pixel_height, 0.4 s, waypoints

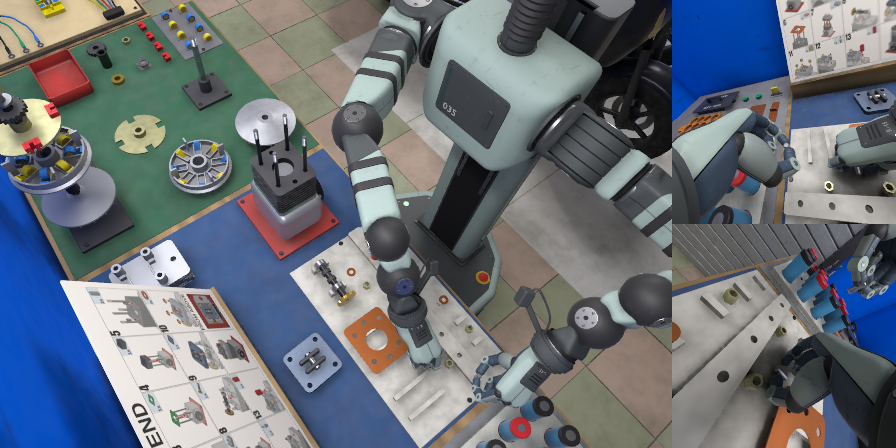R 186 882 218, -2 100 -1, 52 0 -85, 8, tips 14 25 90, 15 54 91, 6 37 62, -8 34 55. L 251 772 150, -45 87 21, 42 0 91, 0, tips 15 -29 90, 16 -46 92, 5 -36 57, -8 -35 51. Base. Camera 880, 3 88 48, 100 -4 0

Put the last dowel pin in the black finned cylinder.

R416351000500500500497t500503500i500497500m500500500r500500500 L474377108500500500500t501497499i500503499m500500501r500500500 B500500500
